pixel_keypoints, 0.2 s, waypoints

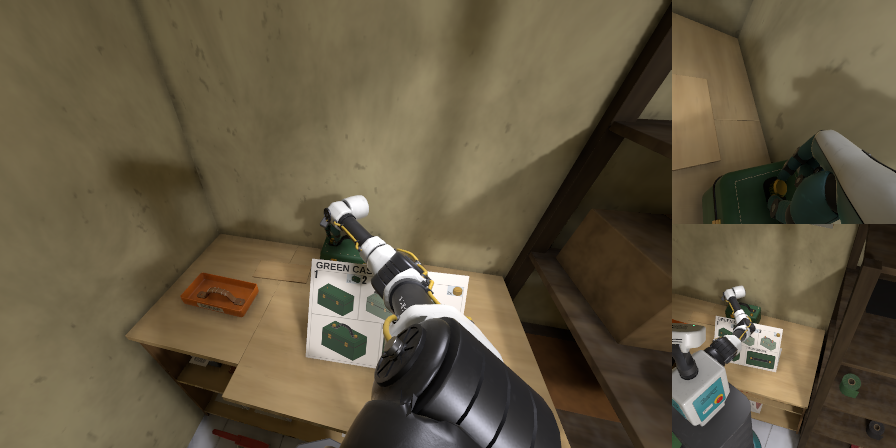R -13 60 956, 0 80 60, -57 -50 66, 8, tips 15 30 124, 15 63 126, 6 43 74, -10 41 66, -22 39 59. Base. Head -54 37. Camera 1568, 0 -80 -60

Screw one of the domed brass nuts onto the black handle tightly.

R495483500497524504495520497t500503499i500496498m500500500r500500500l500500500 B500500500
